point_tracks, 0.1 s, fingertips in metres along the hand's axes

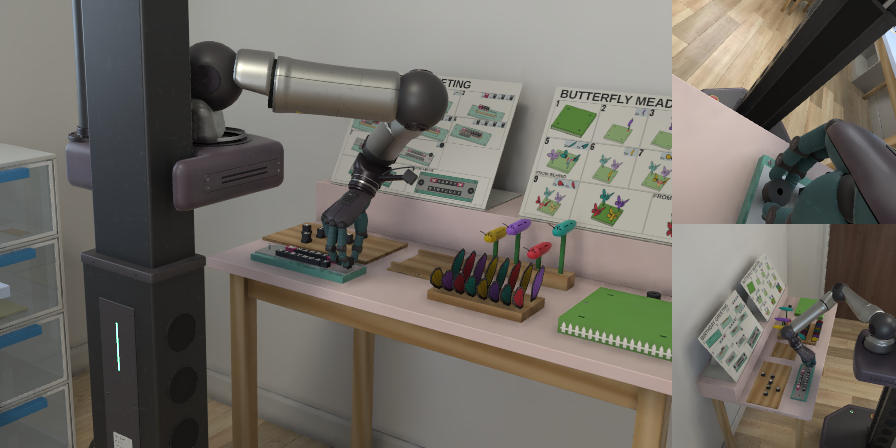R 24 69 1797, -1 96 27, -68 19 -71, 17, tips 16 30 124, 24 63 125, 6 61 125, -10 43 56, -22 42 51. Base. Camera 589, 2 -96 -27
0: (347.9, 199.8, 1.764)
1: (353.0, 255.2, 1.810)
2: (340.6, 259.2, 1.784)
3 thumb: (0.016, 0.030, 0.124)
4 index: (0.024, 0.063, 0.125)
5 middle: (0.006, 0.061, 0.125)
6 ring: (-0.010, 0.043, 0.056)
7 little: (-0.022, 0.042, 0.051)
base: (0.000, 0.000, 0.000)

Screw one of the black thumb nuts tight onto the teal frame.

0: (348.5, 200.0, 1.764)
1: (352.6, 257.0, 1.800)
2: (341.9, 257.7, 1.795)
3 thumb: (0.017, 0.043, 0.120)
4 index: (0.022, 0.053, 0.122)
5 middle: (0.006, 0.056, 0.123)
6 ring: (-0.010, 0.042, 0.056)
7 little: (-0.021, 0.041, 0.052)
